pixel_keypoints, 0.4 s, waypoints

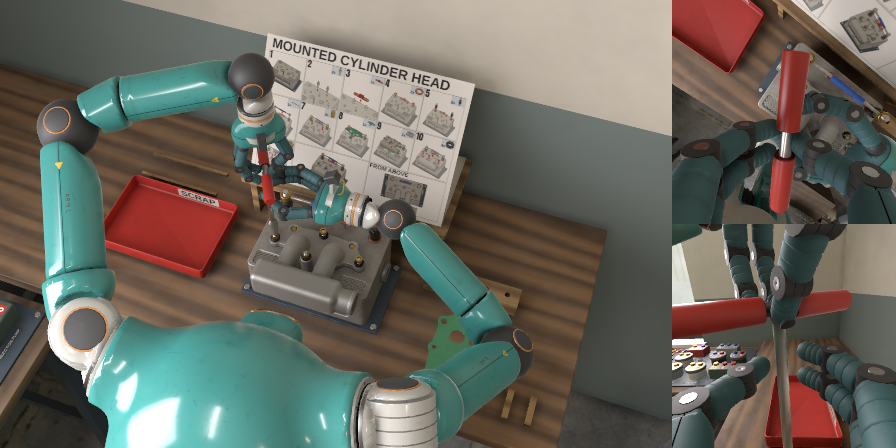R -117 -66 1550, -95 -25 19, 31 -78 54, 22, tips 0 -20 146, 12 19 147, -12 19 147. L -127 -94 1508, 2 57 82, 98 -18 11, 8, tips 0 13 145, 12 -11 146, -12 -13 147. Base. Camera 1531, -2 -58 -82

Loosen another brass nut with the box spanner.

R498473505433461506440439504t500500500i500500500m500501500 L423358506434423506423426506t500485493i500510495m500513495 B500500500
